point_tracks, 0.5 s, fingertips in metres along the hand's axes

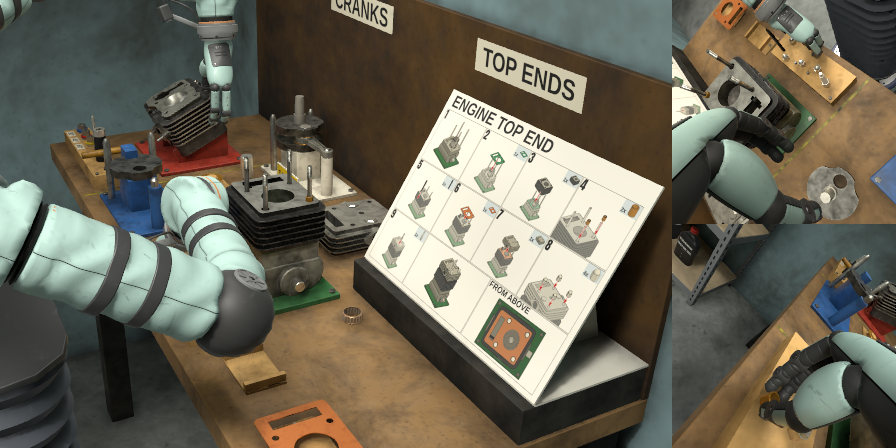R -251 96 1277, -2 90 44, -46 -40 79, 7, tips 13 30 105, 20 49 106, 6 49 105. L -212 -199 1412, -24 63 74, -39 -76 53, 48, tips 13 -9 105, 20 -70 105, 5 -70 105. Base. Camera 1477, 2 -90 -44
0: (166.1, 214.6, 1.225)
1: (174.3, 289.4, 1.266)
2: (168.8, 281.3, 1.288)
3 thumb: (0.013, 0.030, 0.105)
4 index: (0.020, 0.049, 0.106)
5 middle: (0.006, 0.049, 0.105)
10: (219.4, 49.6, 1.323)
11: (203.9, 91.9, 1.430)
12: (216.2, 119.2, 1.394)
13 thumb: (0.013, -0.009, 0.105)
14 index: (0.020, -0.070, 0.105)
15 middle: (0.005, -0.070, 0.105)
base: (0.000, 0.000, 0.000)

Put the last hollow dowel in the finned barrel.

0: (166.1, 214.6, 1.225)
1: (173.5, 288.4, 1.269)
2: (169.5, 282.4, 1.285)
3 thumb: (0.014, 0.040, 0.101)
4 index: (0.019, 0.045, 0.104)
5 middle: (0.005, 0.046, 0.104)
10: (219.4, 49.5, 1.323)
11: (203.8, 91.8, 1.430)
12: (216.2, 119.2, 1.394)
13 thumb: (0.012, -0.009, 0.105)
14 index: (0.020, -0.069, 0.105)
15 middle: (0.006, -0.070, 0.105)
